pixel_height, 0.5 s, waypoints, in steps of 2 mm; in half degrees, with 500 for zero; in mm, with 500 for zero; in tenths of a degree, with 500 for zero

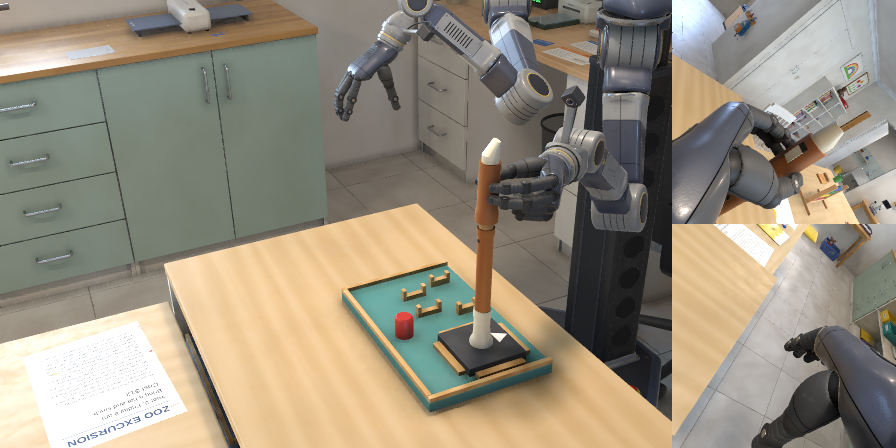R 41 574 1582, 0 100 0, -93 0 -37, 96, tips 15 -12 123, 21 106 124, 4 106 125, -13 107 122, -28 104 102. L 191 488 1004, -96 -3 -28, -28 0 96, 25, tips 17 -27 124, 24 -67 126, 6 -67 125, -10 -43 55, -22 -42 50. Base. Camera 1585, -3 47 88, 100 5 0

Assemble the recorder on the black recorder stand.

R369109506500500500500 L490191545500500500483t502466486i498519493m499516493r500501500l501500500 B500500500
